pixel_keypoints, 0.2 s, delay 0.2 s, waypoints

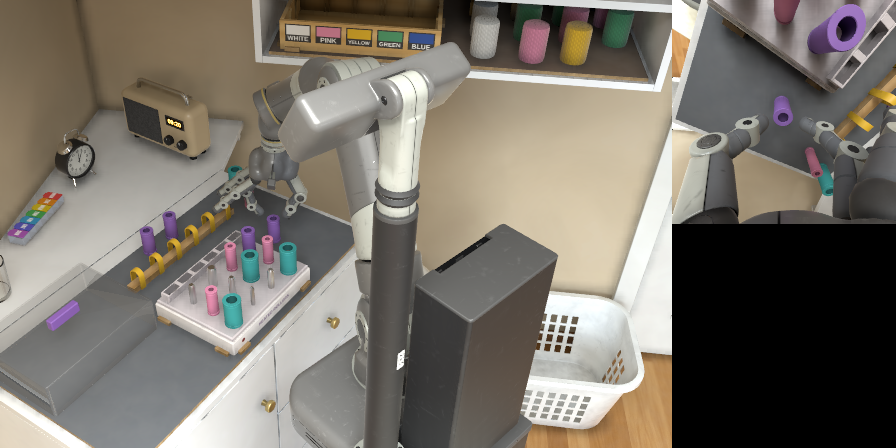R -147 -35 1780, -7 78 63, -100 -9 -1, 41, tips 0 -33 176, 30 125 157, 0 31 178, -30 124 157. Base. Camera 1986, 1 -78 -62

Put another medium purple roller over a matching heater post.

R437416502447481502425477502t500502500i500500500m500499500r500500500 B501500500
